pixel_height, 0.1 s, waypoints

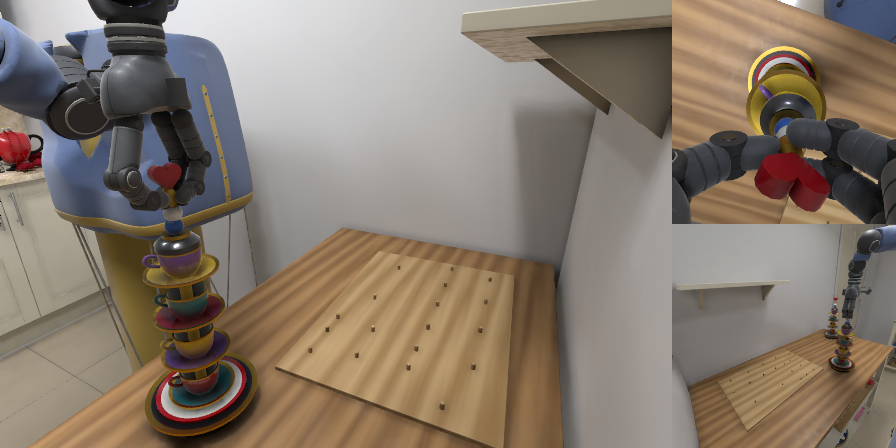R -220 137 452, 0 100 1, 24 -1 97, 2, tips 0 -13 158, 15 11 159, -15 12 160. Base. Camera 475, 0 35 94, 100 1 0

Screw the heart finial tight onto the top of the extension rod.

R166203339500567501498t500511493i500492496m500490495 B500500500
